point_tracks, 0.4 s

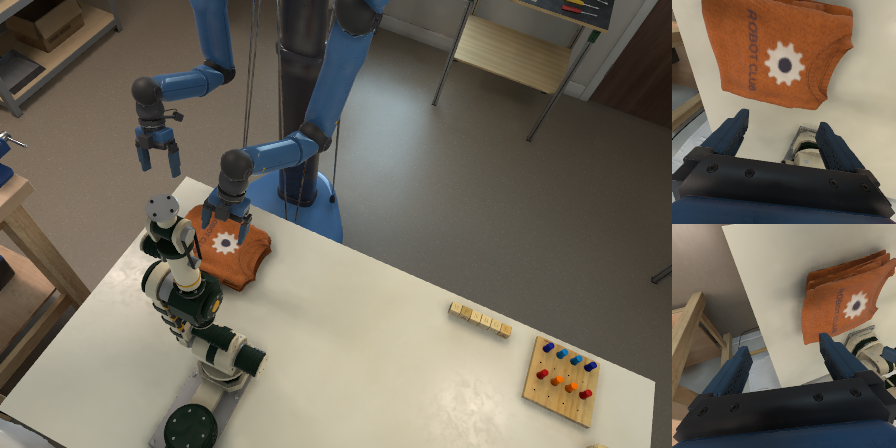R -501 -157 1399, -1 86 51, 92 21 -32, 94. L -297 18 1295, -29 70 65, 91 40 -4, 94. Base. Camera 2103, 9 -53 -84
0: (152.6, 127.9, 1.337)
1: (144.1, 164.8, 1.417)
2: (176.3, 171.5, 1.380)
10: (229.4, 196.5, 1.217)
11: (242.3, 238.6, 1.293)
12: (203.5, 221.3, 1.297)
base: (0.000, 0.000, 0.000)

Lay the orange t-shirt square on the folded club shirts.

0: (146.3, 124.6, 1.332)
1: (138.1, 161.0, 1.414)
2: (170.6, 168.2, 1.379)
10: (265.2, 198.6, 1.221)
11: (274.2, 240.8, 1.297)
12: (235.4, 223.0, 1.298)
